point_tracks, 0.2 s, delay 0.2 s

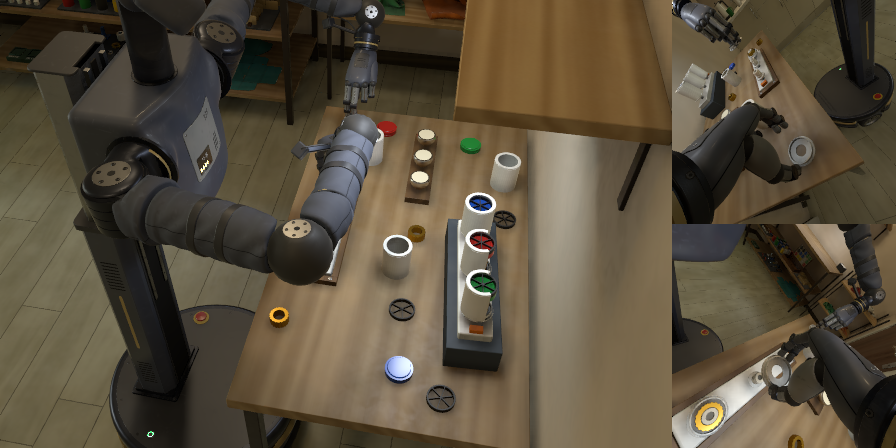R -11 -92 1397, -1 68 73, -31 -70 65, 45, tips 15 14 124, 24 74 125, 6 74 125, -10 43 56, -22 42 51. L 46 -306 1727, -1 71 70, 21 -68 70, 63, tips 15 -8 124, 23 -86 126, 6 -86 125, -10 -40 66, -22 -39 60. Base. Camera 1075, 0 -70 -71
0: (330.0, 132.6, 1.310)
1: (334.6, 188.6, 1.376)
2: (325.0, 168.0, 1.418)
3: (0.015, 0.014, 0.124)
4: (0.024, 0.074, 0.125)
5: (0.006, 0.074, 0.125)
6: (-0.010, 0.043, 0.056)
7: (-0.022, 0.042, 0.051)
10: (354.3, 61.4, 1.643)
11: (356.1, 93.9, 1.756)
12: (349.9, 112.2, 1.698)
13: (0.015, -0.008, 0.124)
14: (0.023, -0.086, 0.126)
15: (0.006, -0.086, 0.125)
16: (-0.010, -0.040, 0.066)
17: (-0.022, -0.039, 0.060)
base: (0.000, 0.000, 0.000)

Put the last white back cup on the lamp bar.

0: (329.4, 153.0, 1.348)
1: (332.8, 204.1, 1.419)
2: (325.7, 188.3, 1.452)
3: (0.015, 0.029, 0.122)
4: (0.024, 0.066, 0.124)
5: (0.006, 0.067, 0.123)
6: (-0.011, 0.043, 0.056)
7: (-0.021, 0.042, 0.051)
10: (353.8, 75.9, 1.671)
11: (355.6, 107.0, 1.784)
12: (349.5, 125.4, 1.726)
17: (-0.021, -0.039, 0.059)
